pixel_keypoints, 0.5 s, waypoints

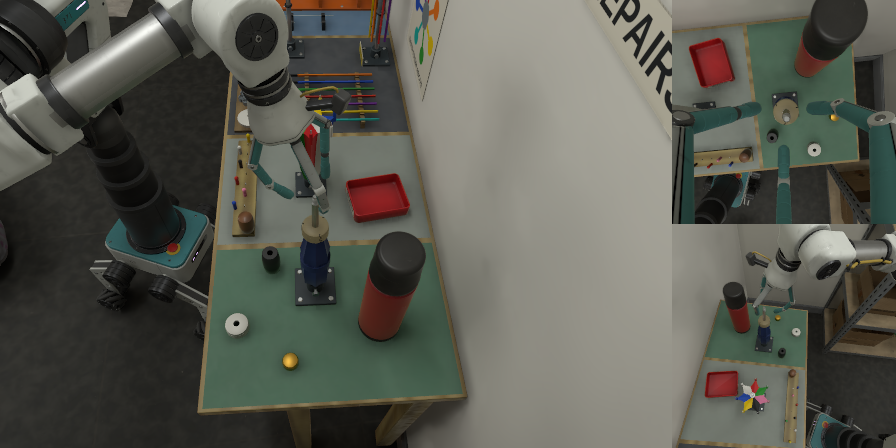R -38 -52 710, 21 54 82, -52 77 -37, 61, tips 0 -37 199, 32 18 199, -32 18 199. Base. Camera 911, 4 -54 -84

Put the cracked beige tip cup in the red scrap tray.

R458437621490474603464527606t500501500i500500500m500500500 B500500500
